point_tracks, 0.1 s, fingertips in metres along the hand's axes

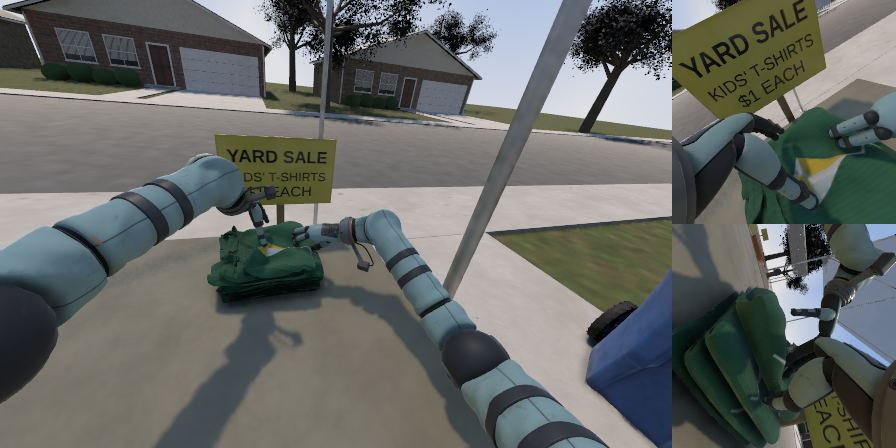R -80 53 630, -55 38 74, -83 -36 -43, 30, tips 13 17 104, 18 60 105, 3 60 105. L -168 16 578, 24 80 55, 24 50 -83, 81, tips 12 10 103, 18 -89 104, 3 -89 106. Base. Head -19 13. Camera 440, 10 -86 -49
0: (328.7, 226.1, 0.541)
1: (312.2, 246.8, 0.641)
2: (294.8, 240.5, 0.619)
3 thumb: (0.013, 0.017, 0.104)
4 index: (0.018, 0.060, 0.105)
5 middle: (0.003, 0.060, 0.105)
10: (240.2, 184.4, 0.512)
11: (263.1, 241.9, 0.537)
12: (263.2, 219.3, 0.620)
13 thumb: (0.012, 0.010, 0.103)
14 index: (0.018, -0.089, 0.104)
15 middle: (0.003, -0.089, 0.106)
base: (0.000, 0.000, 0.000)
head: (-0.332, 0.219)

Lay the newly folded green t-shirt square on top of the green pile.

0: (327.7, 226.6, 0.541)
1: (310.0, 246.8, 0.639)
2: (295.3, 241.5, 0.620)
3 thumb: (0.013, 0.021, 0.104)
4 index: (0.018, 0.055, 0.105)
5 middle: (0.003, 0.055, 0.105)
10: (240.2, 184.4, 0.512)
11: (263.1, 241.9, 0.537)
12: (263.3, 219.3, 0.620)
14 index: (0.018, -0.089, 0.105)
head: (-0.334, 0.221)
